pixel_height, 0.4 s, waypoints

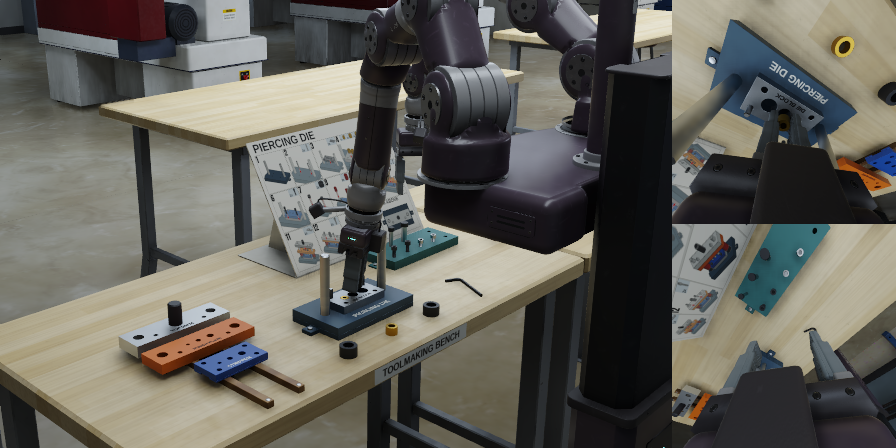R 172 552 1811, 0 100 0, 100 0 7, 70. L 30 671 1585, -13 99 5, -36 0 -93, 18. Base. Camera 736, 0 33 94, 100 0 0

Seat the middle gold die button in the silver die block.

R418186184 L352283062500500498482 B500500500
